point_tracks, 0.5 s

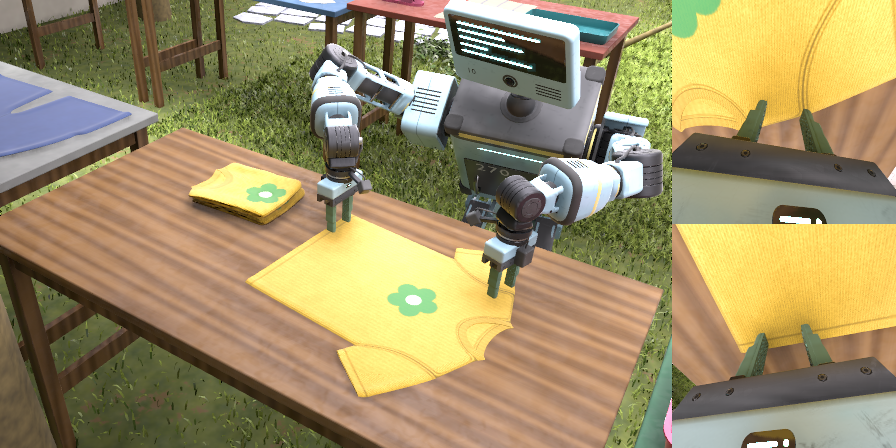R 7 -6 1586, -2 84 55, -62 42 -67, 47. L 339 127 1378, -4 84 54, 76 -33 56, 47. Base. Camera 881, 3 -84 -54
0: (339.3, 175.8, 1.521)
1: (346.6, 214.6, 1.609)
2: (329.2, 226.4, 1.564)
10: (511.0, 236.4, 1.312)
11: (510.5, 278.6, 1.397)
12: (490.3, 291.3, 1.359)
base: (0.000, 0.000, 0.000)

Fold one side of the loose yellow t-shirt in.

0: (336.7, 178.7, 1.515)
1: (344.1, 217.4, 1.603)
2: (326.5, 229.3, 1.559)
10: (513.2, 250.1, 1.291)
11: (509.8, 290.9, 1.379)
12: (494.7, 306.9, 1.334)
